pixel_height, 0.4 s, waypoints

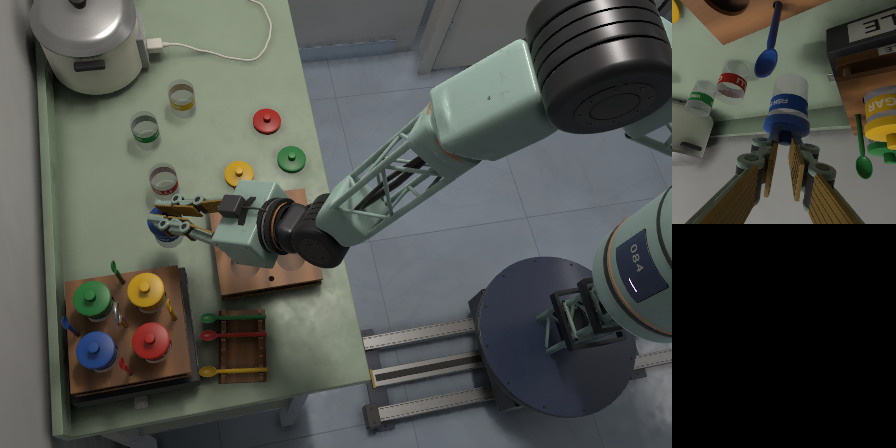R -176 1089 463, -80 54 27, -33 -1 -94, 15. Camera 1267, 11 92 39, 99 -12 0

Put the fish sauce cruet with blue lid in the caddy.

R189237223501513500492
